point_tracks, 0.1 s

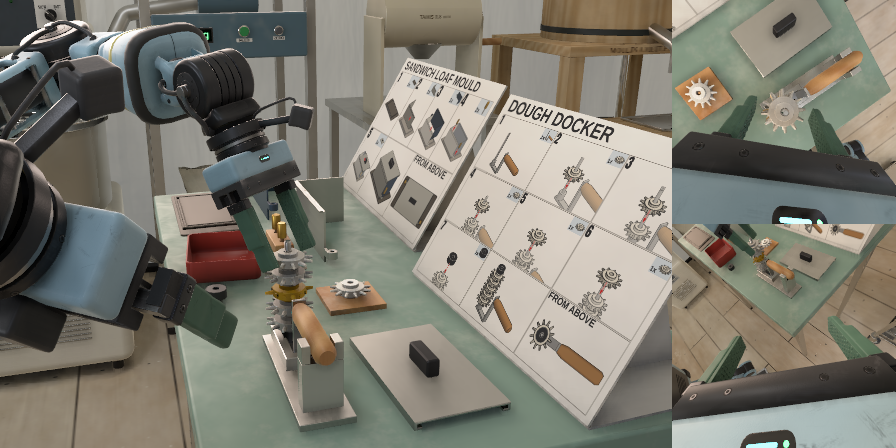R -126 53 455, 26 38 89, 93 16 -34, 110. L -58 30 841, 40 92 7, -49 28 -82, 70. Camera 434, -1 -94 -33
0: (10.1, 237.4, 0.349)
1: (52.8, 287.0, 0.477)
2: (225.1, 327.8, 0.433)
10: (243.8, 153.7, 0.832)
11: (263.4, 260.9, 0.804)
12: (305.7, 237.1, 0.878)

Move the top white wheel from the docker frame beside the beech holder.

0: (9.8, 237.3, 0.348)
1: (52.6, 286.9, 0.477)
2: (224.9, 327.7, 0.433)
10: (243.9, 158.8, 0.835)
11: (263.6, 265.9, 0.806)
12: (305.8, 241.7, 0.880)
